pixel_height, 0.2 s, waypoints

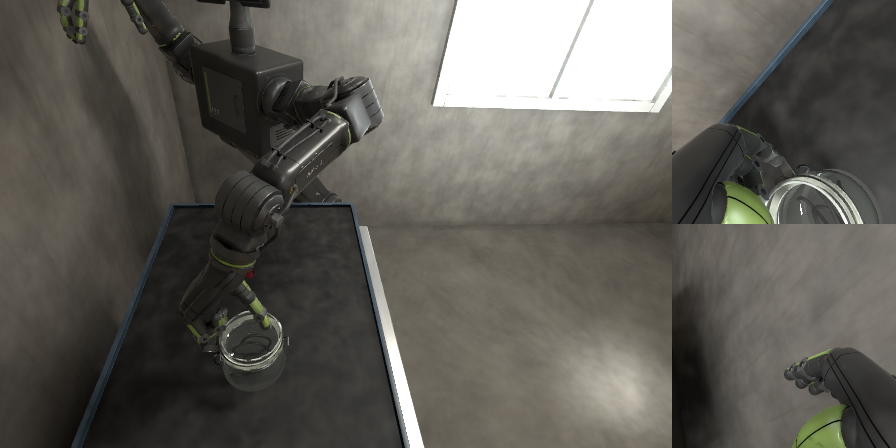R -408 188 765, 0 100 0, -63 0 -78, 96, tips 15 -12 123, 21 106 124, 4 106 125, -13 107 122, -28 104 102. L -124 489 332, 32 93 -17, 94 -30 13, 58, tips 15 3 125, 15 -97 125, 6 -44 74, -10 -40 65, -22 -39 59. Camera 577, 4 63 77, 100 -7 0

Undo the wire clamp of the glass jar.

R111031389500500500500 L231326093501491489498t500499500i500503500m500500499r500500499l500500500
